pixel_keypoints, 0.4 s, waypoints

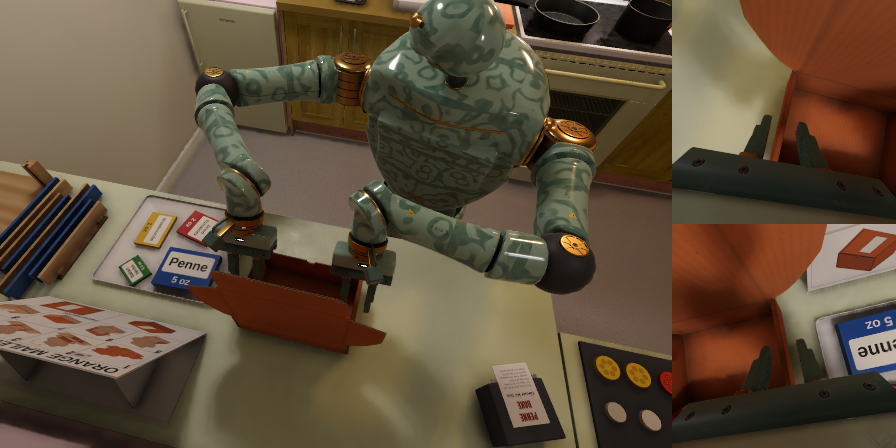R -182 110 686, -11 87 47, -98 -18 11, 35. L 39 155 666, -12 87 48, -98 -19 10, 35. Base. Camera 711, 4 -57 -82

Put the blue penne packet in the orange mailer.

R406484456424563480398555481 L530523454507590479535599479 B500500500
